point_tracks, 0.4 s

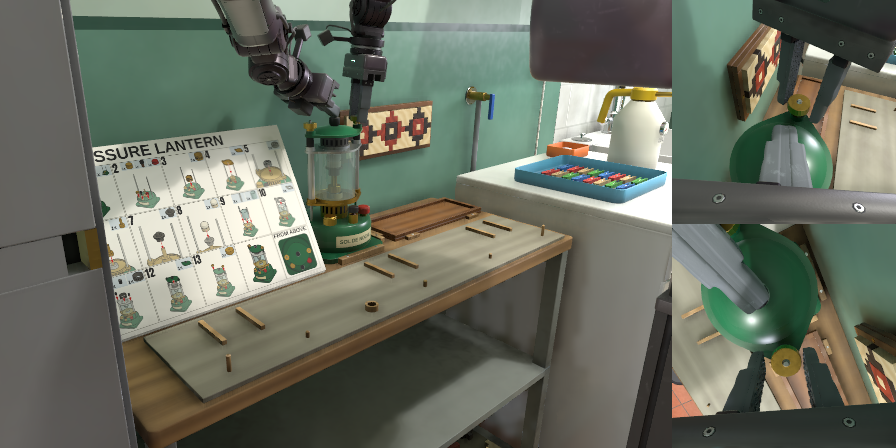R 46 -225 1115, -11 95 29, -35 -31 88, 33. L -7 -226 1072, 51 23 83, 81 20 -55, 0. Base. Camera 433, 0 -94 -33
0: (364.4, 54.0, 1.081)
1: (362.2, 116.1, 1.092)
2: (352.3, 112.9, 1.139)
10: (297.5, 82.3, 0.972)
11: (335.7, 109.7, 1.066)
12: (327.6, 108.8, 1.077)
base: (0.000, 0.000, 0.000)

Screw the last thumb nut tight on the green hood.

0: (361.7, 54.4, 1.088)
1: (364.1, 115.7, 1.105)
2: (349.4, 114.0, 1.128)
10: (297.4, 84.4, 0.973)
11: (335.6, 112.1, 1.067)
12: (327.4, 111.4, 1.078)
